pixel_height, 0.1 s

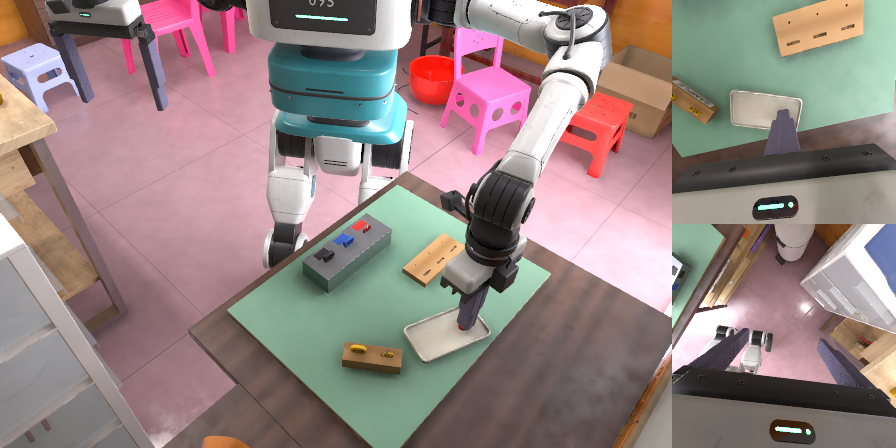R -366 458 772, 0 100 0, -98 0 19, 128. L 209 691 477, 0 100 0, 77 0 64, 0. Base. Camera 728, 0 70 71, 100 0 0

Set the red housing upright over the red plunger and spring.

R123096270 L466315043500500500529
